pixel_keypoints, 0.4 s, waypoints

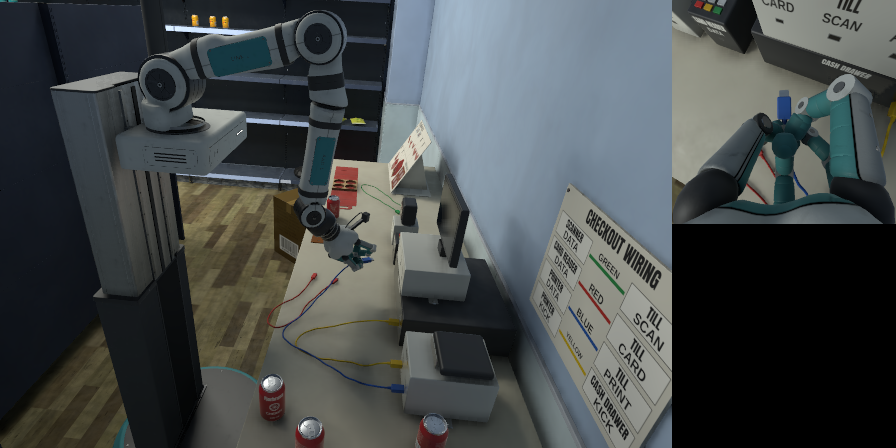R 72 109 1196, 56 57 61, -44 82 -37, 16, tips 0 17 121, 19 -10 106, 6 6 134, 13 -18 88, -7 -3 134. Base. Camera 760, 5 -88 -46

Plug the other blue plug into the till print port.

R505521467534555450529566455t500503497i500500499m490492491r499501505l510506491 B500500500
